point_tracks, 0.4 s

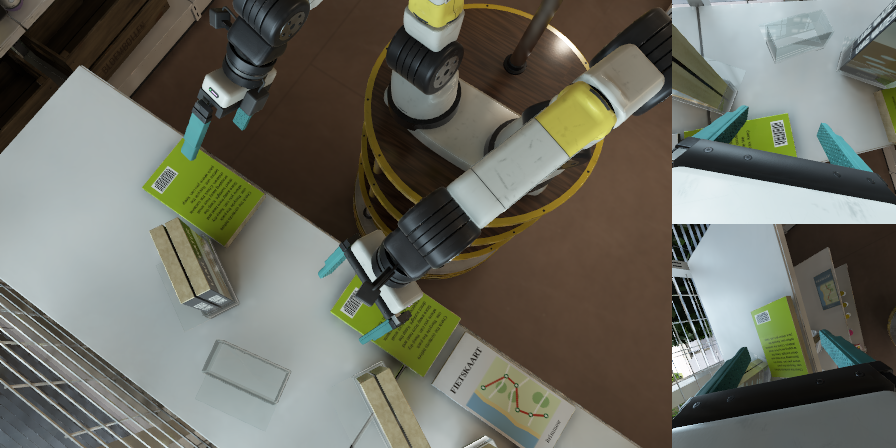R -195 -145 896, -43 51 75, 55 -51 66, 110. L 18 124 860, -40 46 80, -53 -82 21, 110. Camera 939, -1 -24 -97
0: (237.7, 82.6, 0.806)
1: (186.7, 150.7, 0.853)
2: (242.0, 118.5, 0.939)
10: (382.5, 272.6, 0.764)
11: (324.9, 267.3, 0.873)
12: (369.4, 337.9, 0.846)

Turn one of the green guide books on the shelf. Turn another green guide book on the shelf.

0: (218.2, 119.4, 0.814)
1: (182.2, 187.1, 0.879)
2: (211.0, 126.6, 0.944)
10: (410.8, 272.5, 0.769)
11: (353.2, 257.6, 0.881)
12: (384.0, 334.5, 0.853)
